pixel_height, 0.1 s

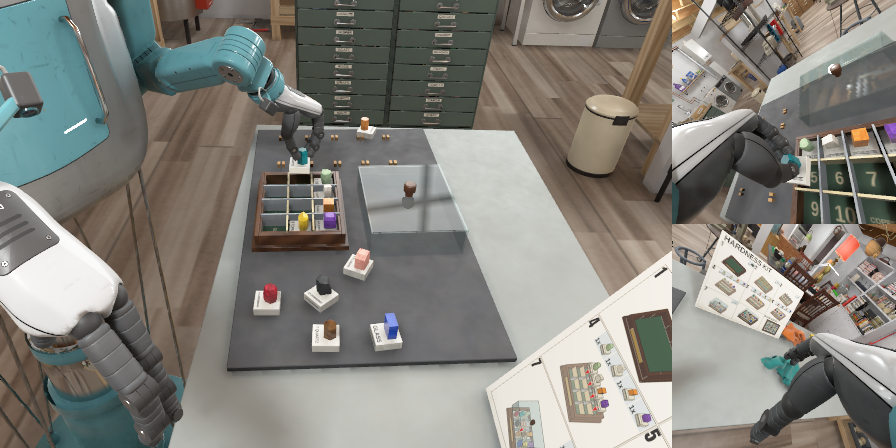R -151 290 207, 0 100 0, 86 0 -52, 96, tips 15 -12 123, 21 106 124, 4 106 125. L -49 478 830, 0 100 0, -80 1 -60, 12, tips 15 -33 124, 21 -59 125, 4 -60 125. Base. Camera 584, 2 62 79, 100 -2 0

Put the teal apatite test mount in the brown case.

R097370295 L302152103501497499488t501491497i500506498m500505499 B500500500
